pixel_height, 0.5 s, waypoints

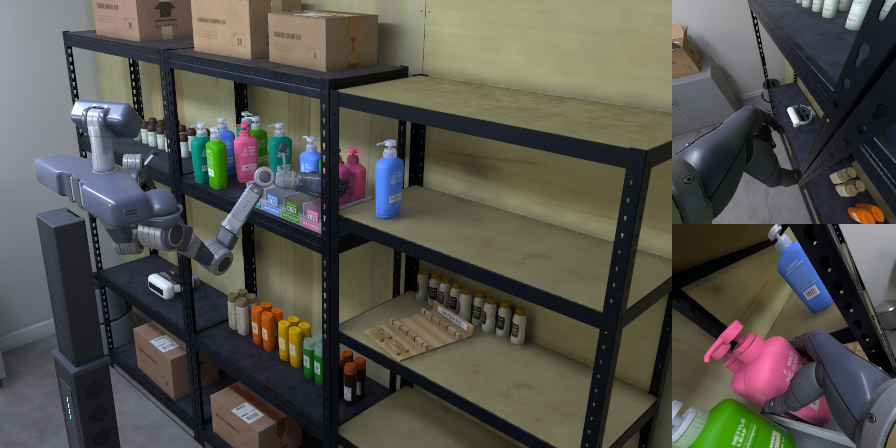R -3 683 2125, 70 21 68, 70 0 -72, 83, tips 15 -1 125, 20 97 126, 3 96 126, -13 96 122, -27 95 107. L -721 890 2559, 45 85 27, 66 -11 -74, 42, tips 15 -7 125, 15 -86 125, 6 -43 74, -10 -40 66, -21 -40 60. Base. Camera 1139, 0 37 93, 100 0 0

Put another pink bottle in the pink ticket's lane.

R336182444501501500485t505544496i500479502m501488500r501494500l500502500 L155195249500500500501t500500500i500500500m500500499r500499500l500500500 B500500500
